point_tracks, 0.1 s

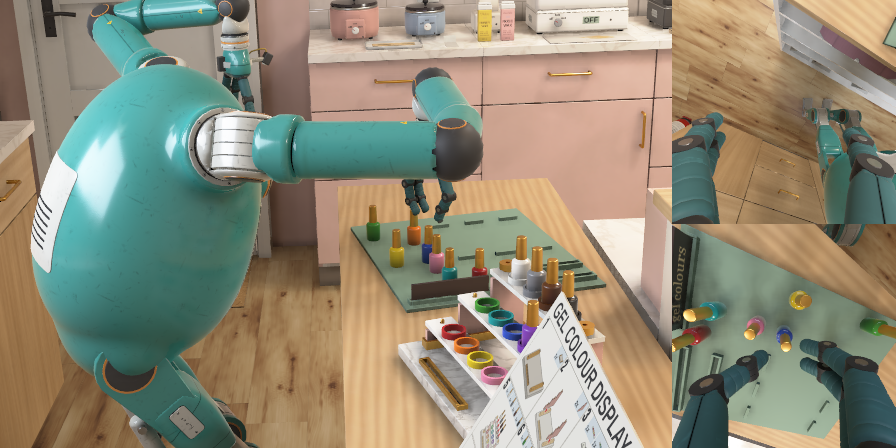R 175 -27 1906, 1 92 39, -60 -30 74, 34, tips 0 -26 146, 12 25 146, -12 25 146. L -208 -237 2223, 4 94 34, 42 30 -86, 126, tips 0 75 145, 12 -74 147, -12 -74 147. Base. Camera 750, -4 -94 -34
0: (430.3, 147.6, 1.860)
1: (438.3, 213.1, 1.886)
2: (419.1, 204.6, 1.926)
3: (0.000, -0.026, 0.146)
4: (0.012, 0.025, 0.146)
5: (-0.012, 0.025, 0.146)
10: (235.5, 59.6, 2.182)
11: (251.1, 121.4, 2.160)
12: (228.5, 107.7, 2.286)
13: (0.000, 0.075, 0.145)
14: (0.012, -0.074, 0.147)
15: (-0.012, -0.074, 0.147)
base: (0.000, 0.000, 0.000)

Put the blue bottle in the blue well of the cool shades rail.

0: (429.7, 150.4, 1.862)
1: (437.8, 215.6, 1.889)
2: (418.6, 206.9, 1.929)
4: (0.012, 0.026, 0.146)
10: (235.4, 59.5, 2.182)
11: (251.0, 121.3, 2.160)
12: (228.5, 107.7, 2.286)
